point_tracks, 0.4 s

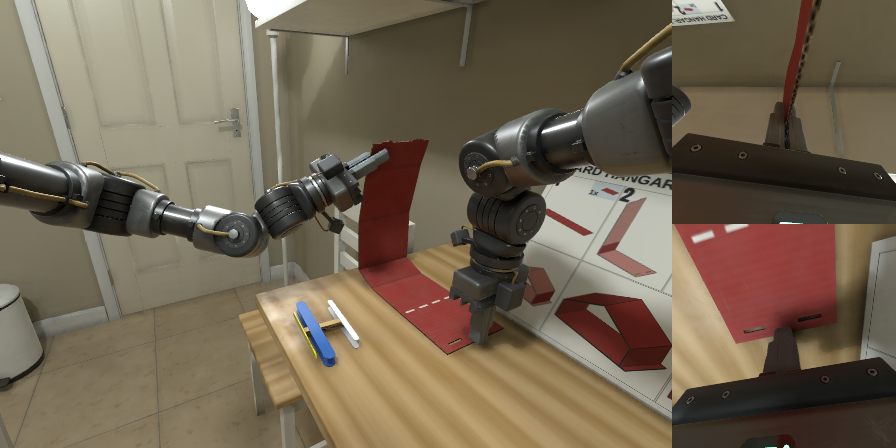R 227 176 531, -1 92 38, 88 -17 44, 0. L 81 -126 611, 85 -51 11, -45 -59 67, 2. Camera 374, 1 -93 -37
0: (491.7, 267.4, 0.486)
1: (473.1, 335.3, 0.527)
2: (481.9, 331.3, 0.536)
10: (323.2, 187.2, 0.597)
11: (375.9, 151.5, 0.618)
12: (382.5, 157.1, 0.603)

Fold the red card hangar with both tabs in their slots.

0: (490.9, 273.9, 0.490)
1: (472.7, 341.3, 0.530)
2: (481.4, 337.2, 0.539)
10: (322.8, 188.0, 0.604)
11: (380.9, 157.9, 0.612)
12: (385.6, 166.0, 0.603)
